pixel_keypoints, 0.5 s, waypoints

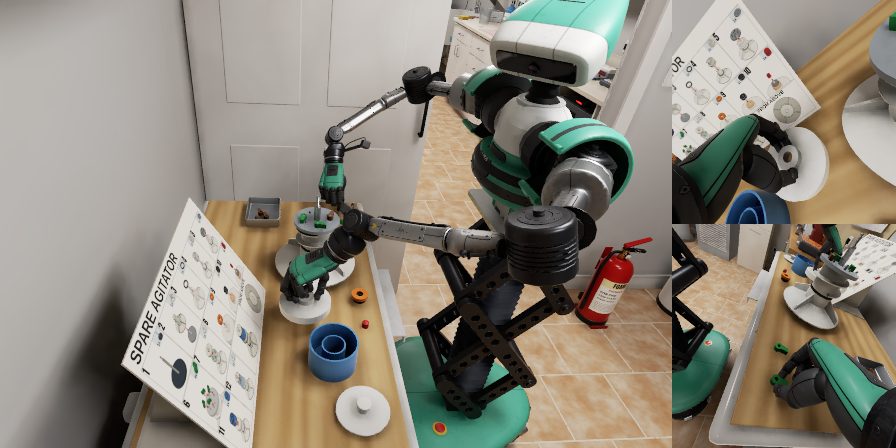R 16 -56 1384, 14 85 51, -19 53 -82, 0, tips 15 36 124, 16 58 125, 6 43 73, -9 40 65, -21 39 59. L -67 155 956, -7 83 55, 99 1 11, 30, tips 15 -22 125, 24 -68 125, 6 -67 125, -10 -43 56, -22 -42 51. Base. Camera 751, 6 -83 -56

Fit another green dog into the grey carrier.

R500407487506456491503464485t501507498i501494498m500500495r500500496l500501496 L471538501477604499460604500t501482496i498512497m500505498r500500500l501501500 B500500500
